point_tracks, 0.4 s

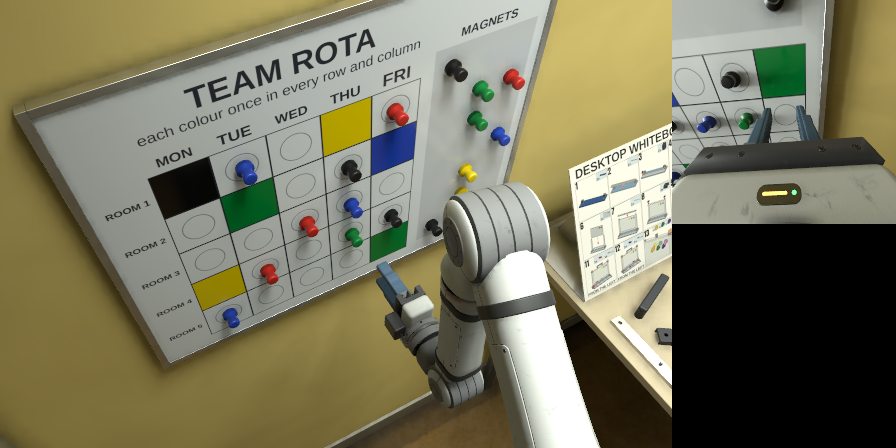R 86 94 1070, -46 -68 57, 3 63 77, 34. Camera 1880, -4 -63 -78
0: (419.3, 327.8, 1.001)
1: (383.6, 266.6, 1.049)
2: (382.8, 283.9, 1.091)

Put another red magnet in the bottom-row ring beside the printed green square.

0: (469.5, 301.9, 1.030)
1: (432.6, 243.6, 1.078)
2: (430.0, 261.2, 1.120)
